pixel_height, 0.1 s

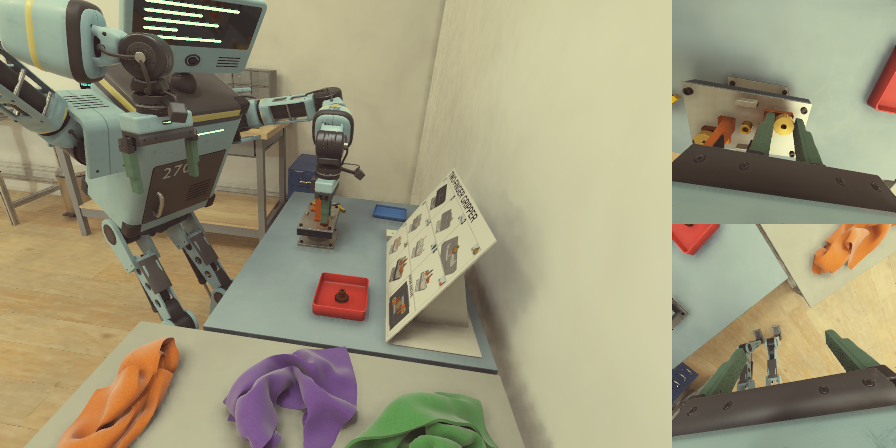R -306 238 632, 0 100 0, -50 0 -87, 110. L -1 427 902, 0 100 0, -18 0 -98, 27. Base. Camera 531, 3 45 89, 100 -7 0

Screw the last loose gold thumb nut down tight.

R166177293 L325216103500533500490
